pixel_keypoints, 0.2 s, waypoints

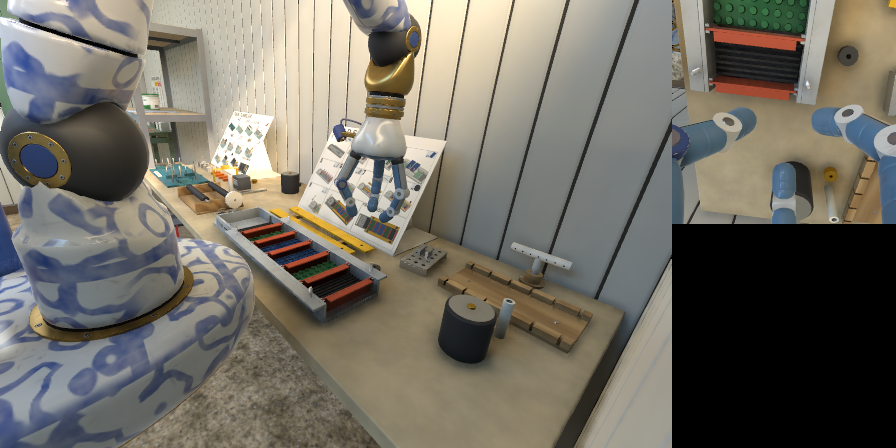R 58 -26 526, -10 93 36, 96 -1 28, 44, tips 0 -30 147, 26 15 147, -26 15 146. Base. Camera 348, 4 -92 -38

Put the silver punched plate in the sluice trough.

R560393577533483622569496538t500500499i500500500m500500500 B500499500
